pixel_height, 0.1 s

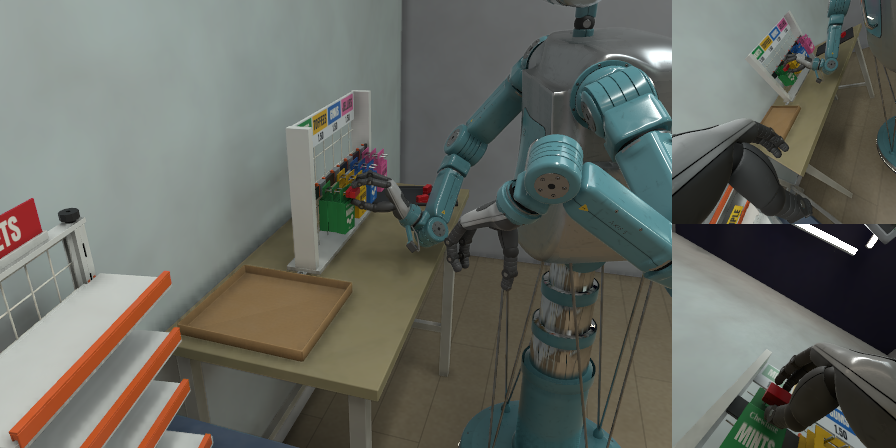R 34 500 1320, -99 -6 10, 6 -100 -4, 31, tips 15 24 125, 24 69 125, 6 69 125. L 214 430 774, 0 100 0, 63 0 -77, 70, tips 15 -4 125, 24 -89 126, 7 -90 126. Base. Camera 703, -1 40 91, 100 4 0

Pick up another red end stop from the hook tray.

R356192204500500500499t500500500i500500500m499500500 L482271273500500500501t500500500i500500500m500500500
